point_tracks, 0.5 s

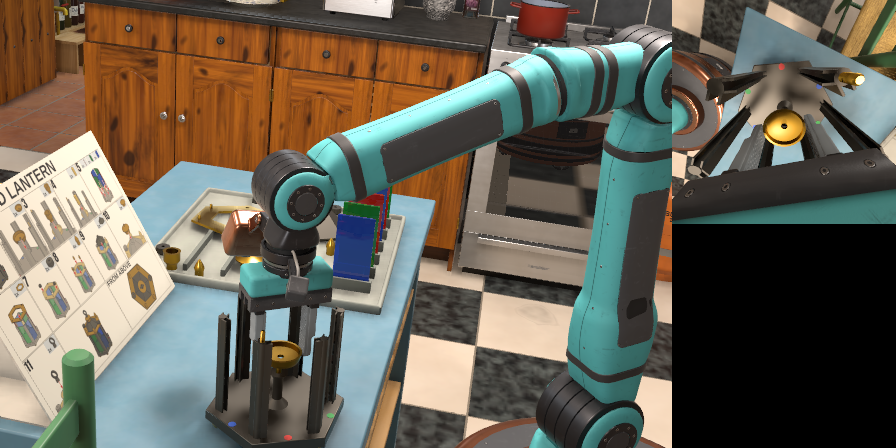R -72 164 1162, -8 92 39, -91 9 -40, 55. Camera 731, 8 -91 -39
0: (286.3, 265.5, 1.115)
1: (307.0, 343.2, 1.177)
2: (253.7, 351.4, 1.147)

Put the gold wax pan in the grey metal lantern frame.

0: (284.6, 274.2, 1.120)
1: (301.8, 351.7, 1.180)
2: (255.9, 358.8, 1.154)
